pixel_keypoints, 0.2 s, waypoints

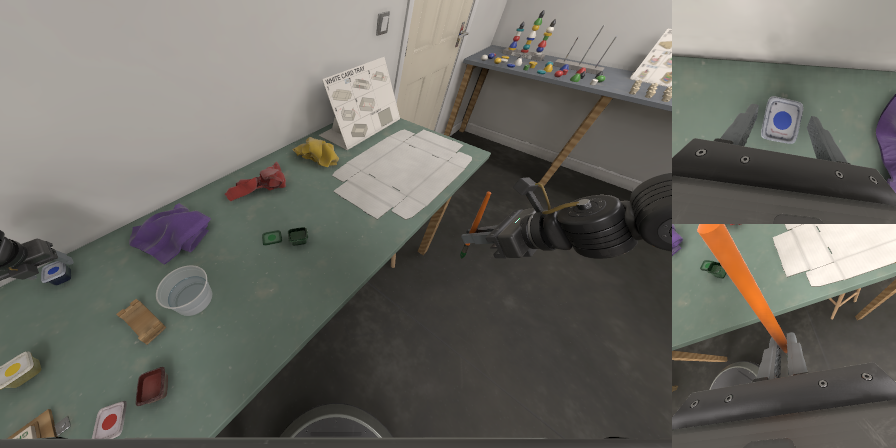R 302 27 571, -43 11 90, 77 -48 43, 10. L -778 118 691, -26 36 90, 81 -43 40, 70. Base. Head 0 48. Camera 642, 0 -67 -74

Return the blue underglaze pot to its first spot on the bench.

R692510501630520504635514496 L159532446226538459178565451 B500500500
